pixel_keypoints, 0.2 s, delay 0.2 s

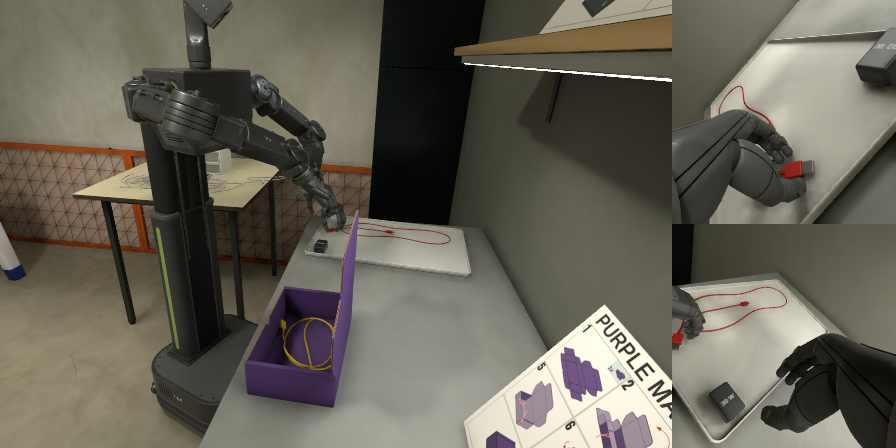R -46 -38 1122, -8 85 52, 99 2 11, 34, tips 13 16 105, 18 63 105, 3 63 105, -10 63 102, -23 65 92. L -14 13 1348, 0 93 38, -92 -15 36, 26, tips 14 -20 104, 17 -58 105, 4 -58 105, -11 -58 102, -23 -60 92. Base. Camera 1392, 3 -91 -40

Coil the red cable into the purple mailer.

R486423500t500500500i500500500m500499500r500500500l500500500 L506431492498477500514483487t499510500i500490500m500490500r500490500l500489499 B500500500
